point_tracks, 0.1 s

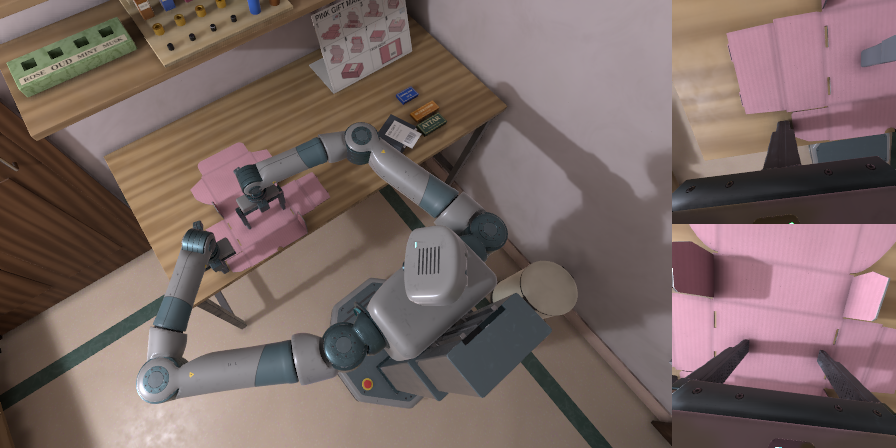R -249 -30 1297, -1 38 93, 84 -50 22, 127. L -372 151 1223, -1 38 92, 83 -50 22, 0. Base. Camera 1205, 1 -38 -92
0: (258.6, 199.7, 1.185)
1: (246.2, 225.0, 1.280)
2: (282.6, 204.2, 1.313)
10: (213.1, 257.3, 1.113)
11: (226.4, 266.4, 1.226)
12: (221.0, 269.6, 1.221)
base: (0.000, 0.000, 0.000)

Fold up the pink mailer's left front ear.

0: (259.4, 201.5, 1.199)
1: (247.1, 226.5, 1.294)
2: (283.3, 205.8, 1.327)
10: (213.8, 257.4, 1.115)
11: (227.0, 266.5, 1.228)
12: (221.6, 269.7, 1.224)
